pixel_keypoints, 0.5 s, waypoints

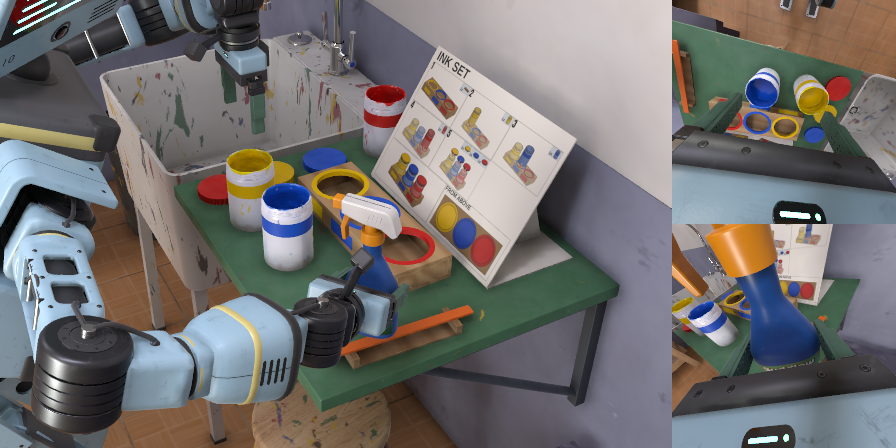R 56 88 1304, 38 -23 89, 91 25 -33, 79. L -155 -191 1489, 0 81 58, -46 -52 72, 110. Base. Camera 1854, 0 -81 -58

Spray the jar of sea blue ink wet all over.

R508611507509563505565582508 L403232506397312505415359498 B500500500
